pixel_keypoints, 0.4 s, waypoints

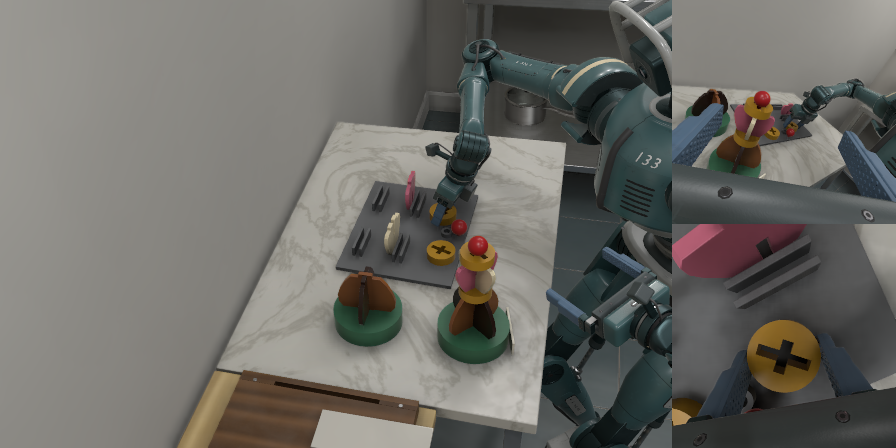R 249 -28 1847, -18 65 74, 54 -56 63, 62. L 385 82 1247, -53 -46 72, 81 -53 26, 110. Base. Camera 1206, -7 -77 -64

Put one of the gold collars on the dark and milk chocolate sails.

R615399463593472463605443464 L805639500 B500500500
